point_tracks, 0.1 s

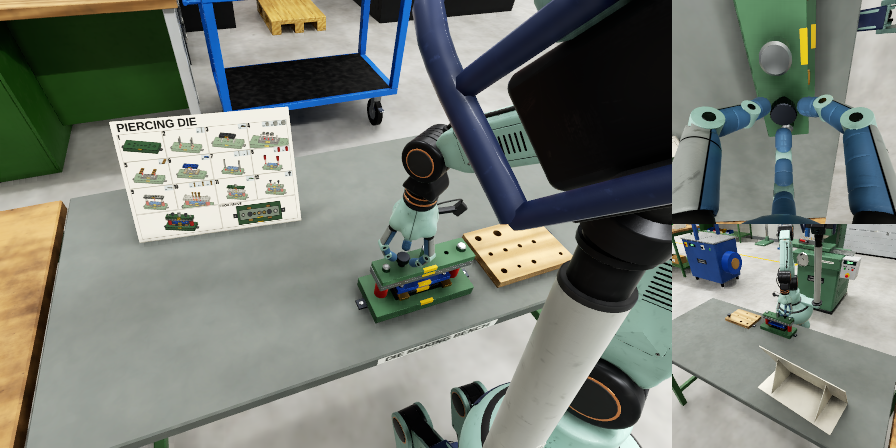R 141 61 778, -4 69 72, -29 69 -67, 31, tips 0 -23 147, 20 12 147, -20 11 146. Base. Camera 759, 3 -69 -73
0: (415.1, 211.4, 0.691)
1: (405.7, 243.8, 0.795)
2: (401.5, 262.0, 0.761)
3: (0.000, -0.023, 0.147)
4: (0.020, 0.012, 0.147)
5: (-0.020, 0.011, 0.146)
base: (0.000, 0.000, 0.000)

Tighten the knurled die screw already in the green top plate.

0: (415.1, 211.9, 0.691)
1: (400.0, 243.7, 0.796)
2: (407.6, 262.8, 0.762)
3: (0.000, -0.024, 0.147)
4: (0.020, 0.011, 0.147)
5: (-0.020, 0.012, 0.146)
